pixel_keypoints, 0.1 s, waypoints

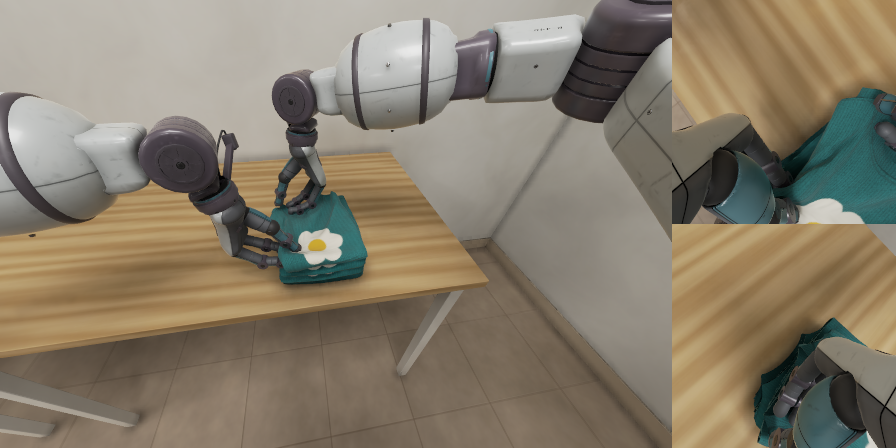R -127 -55 584, -61 72 33, 71 30 64, 14, tips 21 41 153, 30 75 154, 6 75 154. L -101 56 475, 78 41 47, 61 -62 -48, 0, tips 22 -44 154, 31 -64 156, 6 -62 154. Base. Head -10 42. Camera 1248, 0 -74 -67

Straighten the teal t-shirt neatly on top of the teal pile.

R477406491443458486457467495t500497500i500503501m500503500 L394504504455532498448543504t504462484i496526488m501510495 B500500500 E499500
